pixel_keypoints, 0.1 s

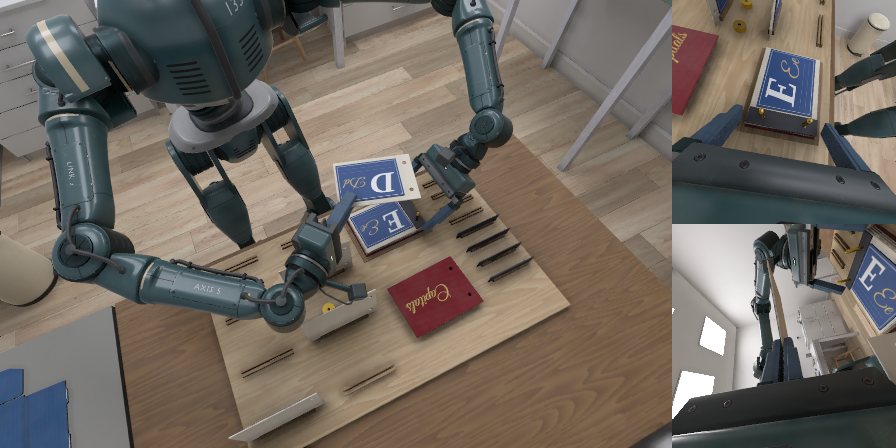R 22 -38 612, 47 -78 42, 7 50 86, 3. L 166 -43 770, -58 64 51, -42 -77 49, 110. Base. Camera 700, -8 -50 -86

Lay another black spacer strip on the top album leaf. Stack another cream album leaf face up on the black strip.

R477551500512460504512469496 L617407497 B500500500
